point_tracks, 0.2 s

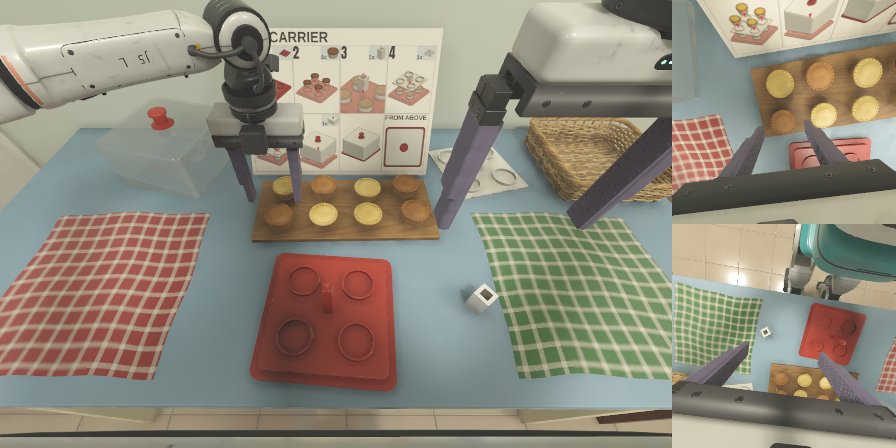R 178 -11 283, 0 61 79, -100 0 0, 128. L -114 -56 526, 0 62 78, 100 1 0, 74. Base. Head 0 52. Camera 1296, 0 -62 -79
0: (603.0, 95.5, 0.189)
1: (587.5, 212.1, 0.283)
2: (439.1, 212.1, 0.283)
10: (260.4, 136.9, 0.432)
11: (298.8, 192.8, 0.526)
12: (248.2, 192.4, 0.526)
base: (0.000, 0.000, 0.000)
head: (-0.001, 0.908)

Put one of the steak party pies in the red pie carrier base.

0: (603.0, 95.5, 0.189)
1: (587.4, 212.2, 0.283)
2: (439.0, 212.1, 0.283)
10: (261.9, 144.0, 0.441)
11: (299.6, 197.3, 0.536)
12: (249.8, 197.1, 0.536)
head: (-0.003, 0.908)
